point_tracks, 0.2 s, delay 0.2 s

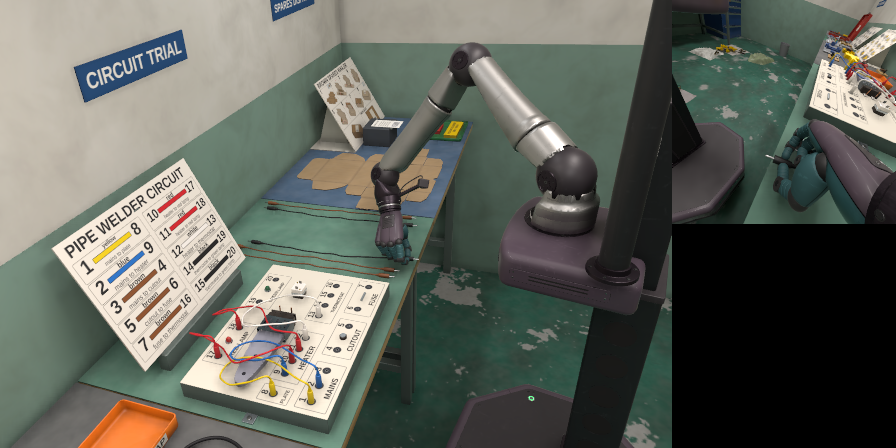R 187 99 1402, 39 85 36, -32 49 -81, 0, tips 17 35 106, 19 56 108, 7 44 66, -10 41 59, -21 40 53. Base. Camera 1591, -7 -86 -50
0: (390.5, 221.6, 1.359)
1: (407.4, 258.7, 1.410)
2: (405.7, 262.9, 1.394)
3: (0.017, 0.035, 0.106)
4: (0.019, 0.056, 0.108)
5: (0.007, 0.044, 0.066)
6: (-0.010, 0.041, 0.059)
7: (-0.021, 0.040, 0.053)
base: (0.000, 0.000, 0.000)

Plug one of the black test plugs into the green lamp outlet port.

0: (390.3, 219.2, 1.356)
1: (407.2, 256.4, 1.407)
2: (405.6, 260.7, 1.390)
3: (0.018, 0.038, 0.105)
4: (0.020, 0.052, 0.106)
6: (-0.011, 0.042, 0.058)
